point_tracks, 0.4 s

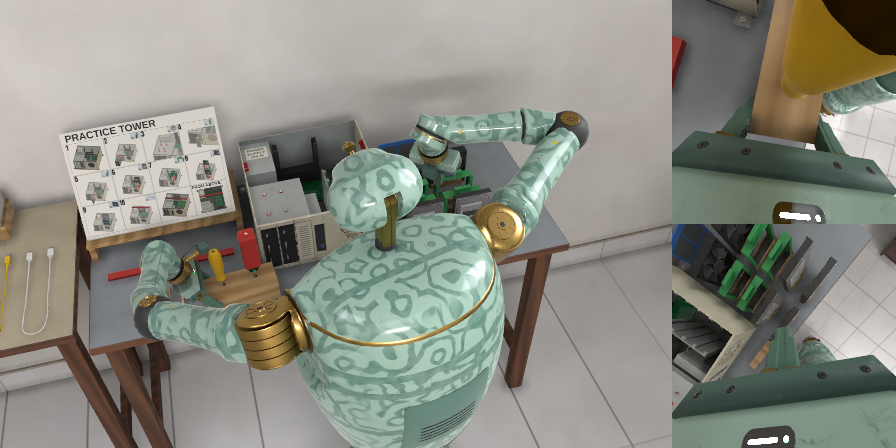R 251 -110 1734, 21 44 87, 89 29 -36, 0. L -316 183 1849, 55 47 69, 30 66 -69, 70. Base. Camera 2238, -6 -71 -70
0: (433.1, 152.4, 1.629)
1: (433.5, 177.3, 1.737)
2: (441.1, 179.4, 1.730)
10: (182.3, 273.7, 1.766)
11: (217.6, 305.5, 1.819)
12: (211.3, 280.4, 1.880)
base: (0.000, 0.000, 0.000)

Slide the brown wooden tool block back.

0: (433.3, 152.3, 1.629)
1: (433.6, 177.2, 1.738)
2: (441.3, 179.4, 1.730)
10: (195.9, 270.0, 1.772)
11: (230.3, 300.6, 1.827)
12: (224.6, 278.4, 1.882)
